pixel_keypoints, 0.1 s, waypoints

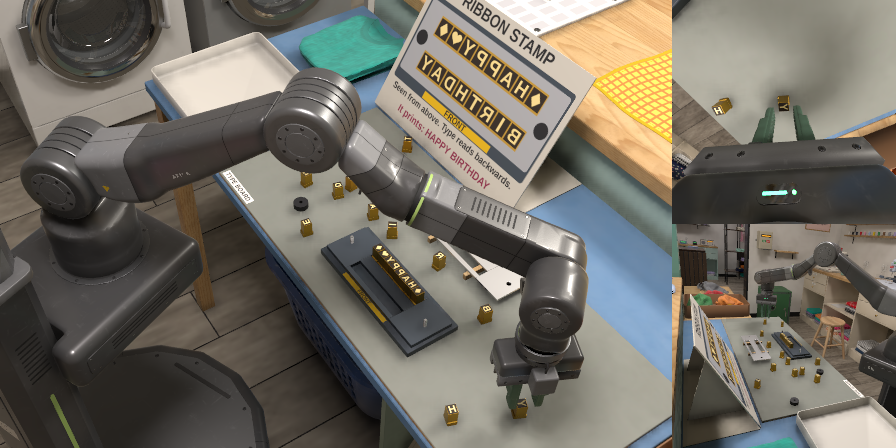R 269 248 1159, 1 69 72, 99 -9 7, 26. Base. Camera 1072, -1 -69 -72

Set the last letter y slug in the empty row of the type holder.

R698695512669769511700763511 B500500500
